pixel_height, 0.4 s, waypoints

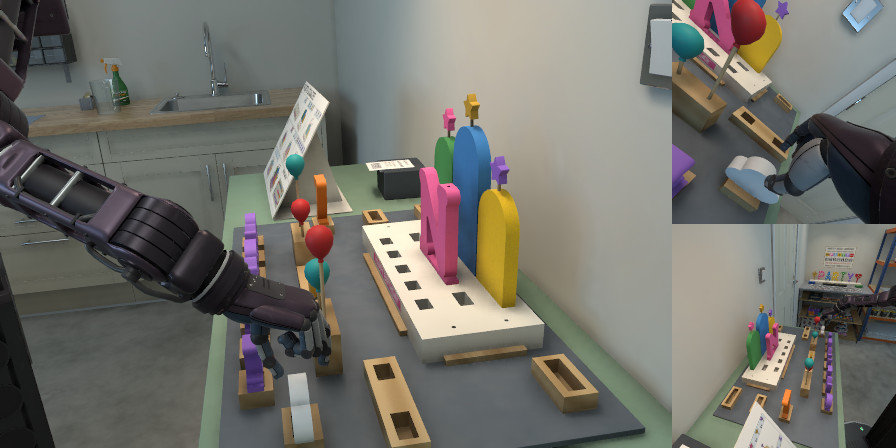R -58 352 518, 14 99 2, 98 -14 14, 23, tips 12 15 105, 13 64 106, 5 36 63, -9 34 55, -18 32 50. Base. Camera 463, -2 36 93, 100 6 0

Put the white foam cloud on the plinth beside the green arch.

R299363108500500500500t500500500i500499500m499500500r500500500l499500499 B501501501
